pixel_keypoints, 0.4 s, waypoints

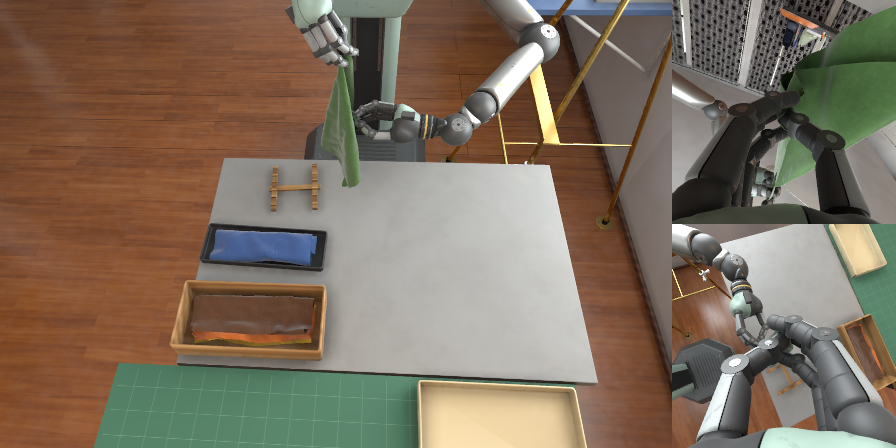R 15 -337 995, 53 71 46, -38 69 -62, 0, tips 0 -2 144, 23 -8 143, 0 11 150, -23 -5 143. L 55 -251 1203, -99 -12 8, -13 95 -28, 0, tips 0 3 145, 23 7 143, 0 -12 149, -23 2 144. Base. Camera 1870, -4 -54 -84

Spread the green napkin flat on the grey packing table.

R472167502506245506504253501t500513493i500500500m500480492 L576347494525351498527336500t500483491i500500500m500516494r500503498 B500500500
